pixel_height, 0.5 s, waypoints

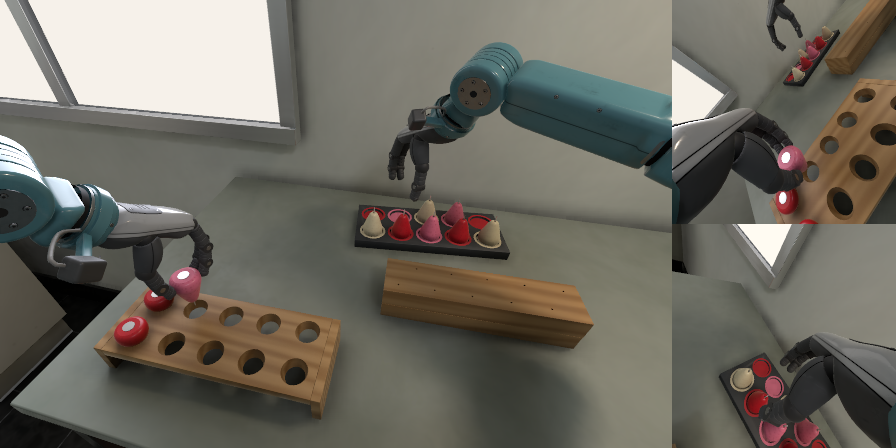R 126 298 507, -10 99 -7, -26 4 96, 65, tips 15 6 124, 21 87 126, 4 87 125. L -207 324 298, 1 100 0, -47 0 -88, 33, tips 15 -21 124, 24 -70 125, 6 -69 125. Base. Head -16 38. Camera 441, 0 61 79, 100 0 0

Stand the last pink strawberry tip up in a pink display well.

R394171178475514532501t500499500i500500500m500500500 L186210215497502466485t501485497i499507498m500507497 B500500500 E499499
